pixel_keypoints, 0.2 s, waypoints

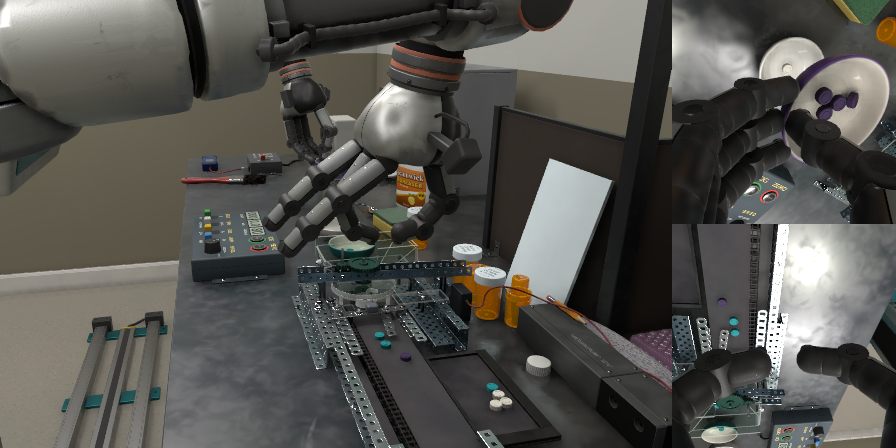R 44 17 527, -18 89 41, -91 1 -42, 14, tips 0 -16 129, 23 102 129, 0 15 131, -23 102 129. L -33 -133 1096, 27 95 12, 78 -15 -60, 0, tips 0 9 145, 23 -1 144, 0 -6 146, -23 -1 145. Camera 381, 0 -95 -32

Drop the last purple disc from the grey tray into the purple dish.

R577339500564524501528526498t500500500i500501500m500500500r500501500 L461302544482387546474390545t500489495i500504498m500513493r500504498
